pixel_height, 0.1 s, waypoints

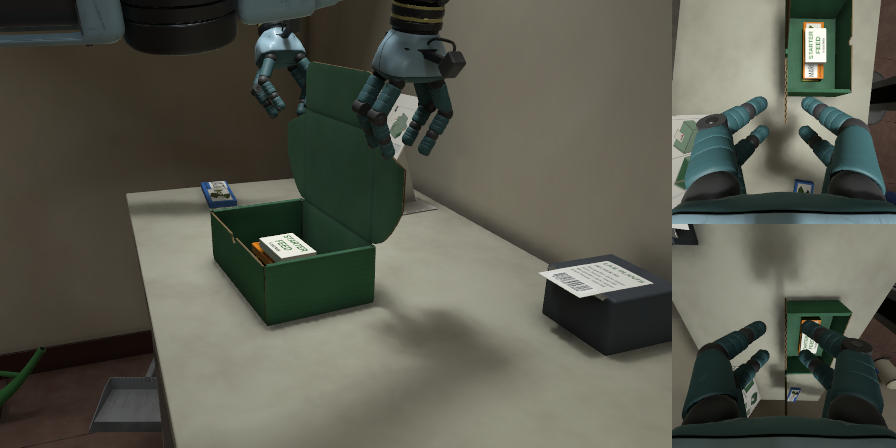R 79 152 745, -8 99 13, -89 -1 -45, 36, tips 19 -26 131, 19 26 131, -19 25 131, -19 -25 131. L -78 157 1062, 21 87 -44, -89 -1 -45, 34, tips 19 26 131, 19 -25 131, -19 -25 131, -19 26 131. Base. Camera 391, 0 33 94, 100 -1 0

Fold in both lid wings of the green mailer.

R398144234500500500494t500504501i500495500m500496501r500506500 L289108230500499500492t500494500i500505500m500505500r500495500 B500500500
